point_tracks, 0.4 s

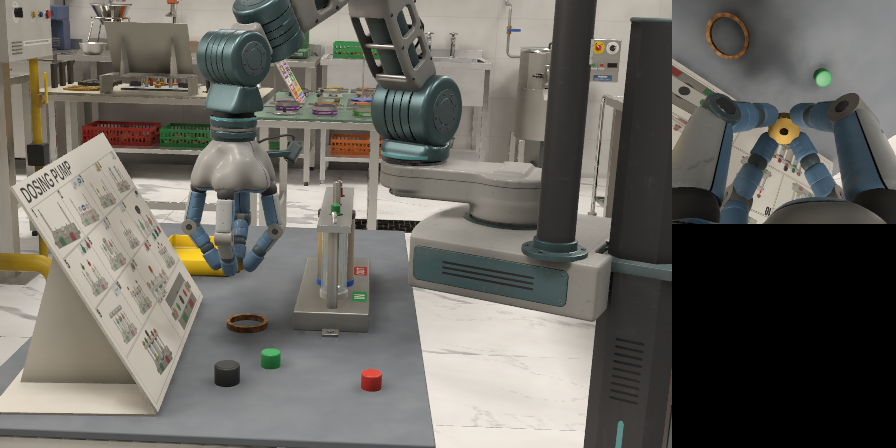R -135 45 1182, -3 97 23, -10 23 -97, 23, tips 0 -21 157, 21 0 157, 0 21 157, -22 0 157. Base. Camera 463, 3 -97 -24
0: (232.7, 167.5, 1.154)
1: (235.9, 253.0, 1.203)
2: (229.0, 261.7, 1.161)
3: (0.000, -0.021, 0.157)
4: (0.021, 0.000, 0.157)
5: (0.000, 0.021, 0.157)
6: (-0.022, 0.000, 0.157)
base: (0.000, 0.000, 0.000)

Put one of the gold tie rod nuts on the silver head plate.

0: (247.6, 157.4, 1.167)
1: (246.2, 243.6, 1.208)
2: (248.6, 249.2, 1.181)
3: (0.000, -0.009, 0.152)
4: (0.003, 0.000, 0.148)
5: (0.000, 0.003, 0.148)
6: (-0.004, 0.000, 0.148)
